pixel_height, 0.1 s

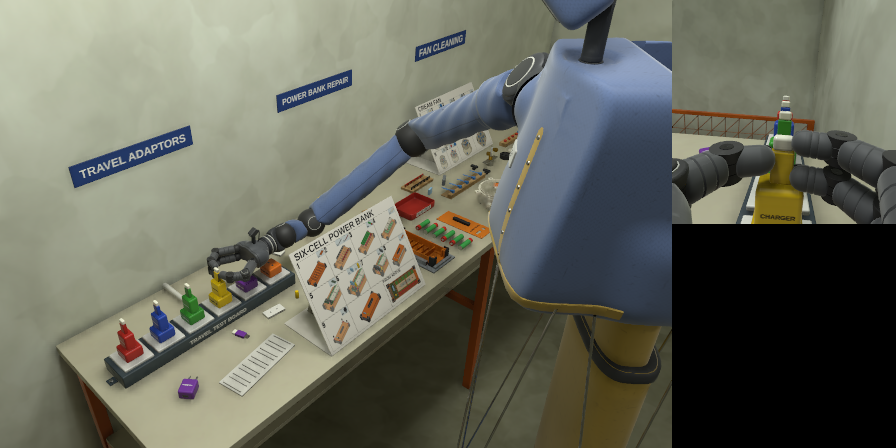R -352 983 1294, -68 -1 -74, -74 -1 68, 12, tips 0 -19 158, 15 15 160, -15 16 160. Base. Camera 1134, -1 54 84, 100 1 0

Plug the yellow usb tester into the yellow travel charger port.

R215273150500500500500t500498500i500501500m500501500 B500500500
